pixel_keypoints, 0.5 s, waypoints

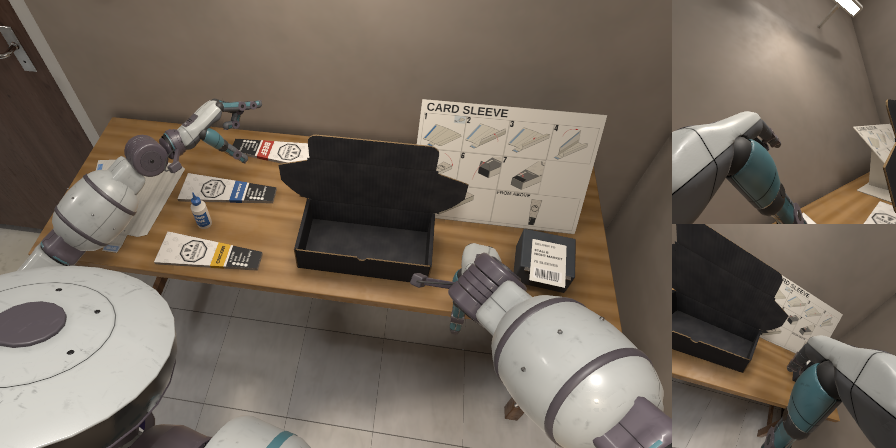R 249 133 980, 3 59 81, 39 -75 53, 83, tips 21 -14 152, 22 125 154, 9 54 93. L -217 -234 1275, 80 12 59, -27 95 18, 83, tips 21 14 152, 22 -125 154, 8 -54 93. Base. Camera 1082, -3 -59 -81

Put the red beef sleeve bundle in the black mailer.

R640552500621636500635570500t500500500i500504498m500500499 L384330607414389567428347608t500500500i500496498m500500500 B500500500
